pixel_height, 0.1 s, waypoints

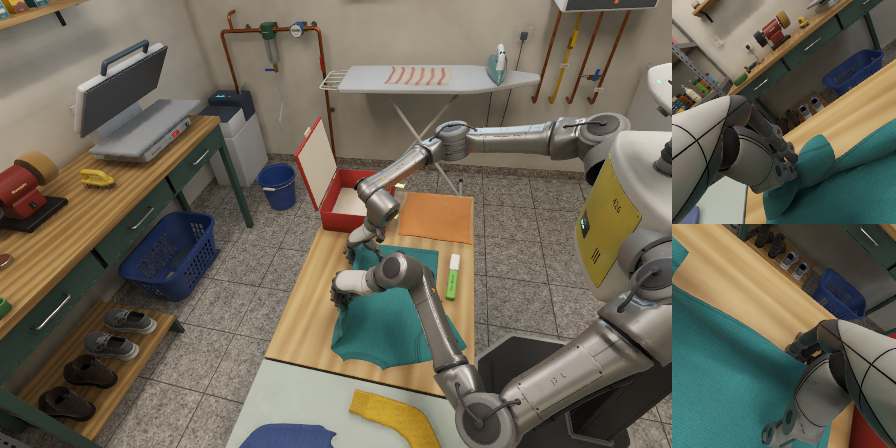R 11 899 793, 24 97 -6, -94 24 25, 77, tips 11 4 134, 25 97 135, 6 98 135, -11 98 132. L -60 833 600, -23 97 6, 94 24 -25, 0, tips 17 -41 135, 26 -55 136, 9 -54 136, -11 -51 132. Base. Camera 934, -7 67 74, 99 10 0

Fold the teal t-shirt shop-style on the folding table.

R367255037500500501501t500500500i501501500m500500500r500500500 L343297101499500499500t506457477i493524488m496515492r500499500 B500500500
